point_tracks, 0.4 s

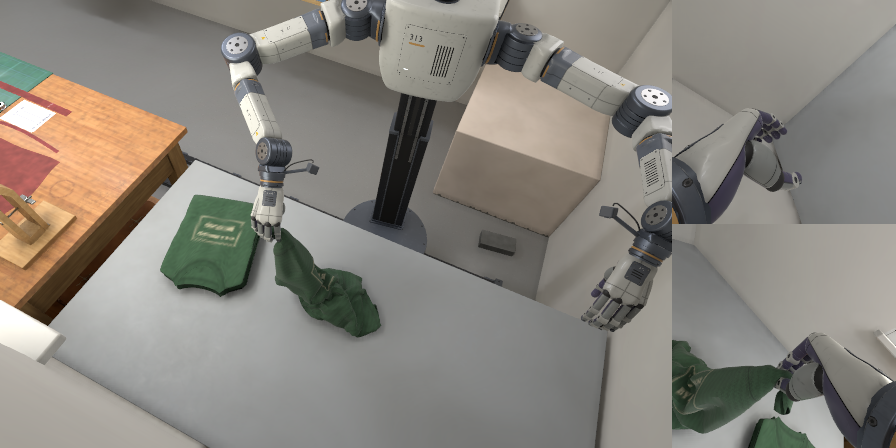R -160 31 1112, -6 69 72, -8 71 -70, 1, tips 14 35 125, 21 51 126, 3 52 126, -13 47 122, -28 49 109. L 557 176 902, -13 65 75, 56 -57 60, 64, tips 15 -7 124, 21 -86 125, 4 -87 126, -12 -87 122, -28 -89 109. Base. Camera 1299, 4 -54 -84
0: (272.8, 201.6, 1.026)
1: (275.8, 231.5, 1.120)
2: (274.4, 237.4, 1.105)
3: (0.014, 0.035, 0.125)
4: (0.021, 0.051, 0.126)
5: (0.003, 0.052, 0.126)
6: (-0.013, 0.047, 0.122)
7: (-0.028, 0.049, 0.109)
10: (628.4, 273.4, 0.812)
11: (595.5, 291.2, 0.927)
12: (588.0, 318.0, 0.877)
13: (0.015, -0.007, 0.124)
14: (0.021, -0.086, 0.125)
15: (0.004, -0.087, 0.126)
16: (-0.012, -0.087, 0.122)
17: (-0.028, -0.089, 0.109)
base: (0.000, 0.000, 0.000)

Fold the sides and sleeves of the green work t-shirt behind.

0: (263.5, 204.2, 1.054)
1: (267.4, 232.9, 1.148)
2: (266.0, 238.3, 1.135)
3: (0.021, 0.079, 0.101)
4: (0.018, 0.026, 0.113)
5: (0.005, 0.039, 0.119)
7: (-0.027, 0.049, 0.109)
10: (628.4, 273.4, 0.812)
11: (595.6, 291.3, 0.927)
12: (588.0, 318.1, 0.877)
13: (0.015, -0.006, 0.124)
15: (0.004, -0.087, 0.125)
